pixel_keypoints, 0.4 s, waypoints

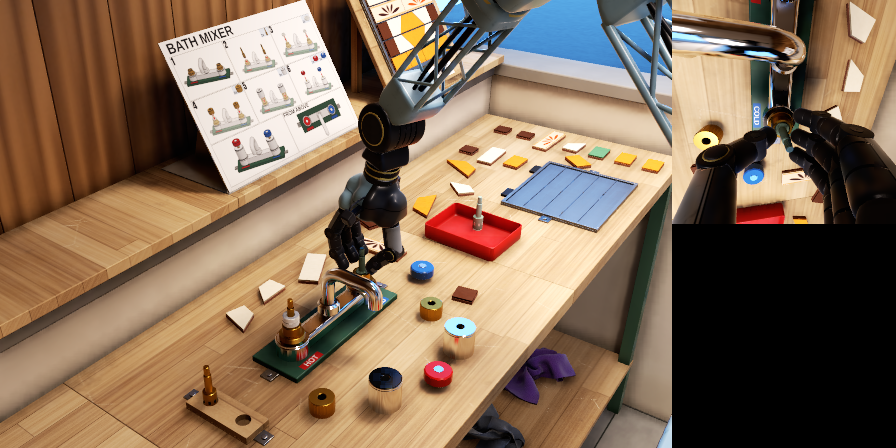R 50 61 1355, -14 80 58, -79 -45 42, 18, tips 0 -22 176, 30 20 178, 0 19 178, -30 19 178. Camera 820, -2 -87 -49

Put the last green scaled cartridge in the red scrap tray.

R537475503532559504521548501t500506500i500494500m500496500r500492500
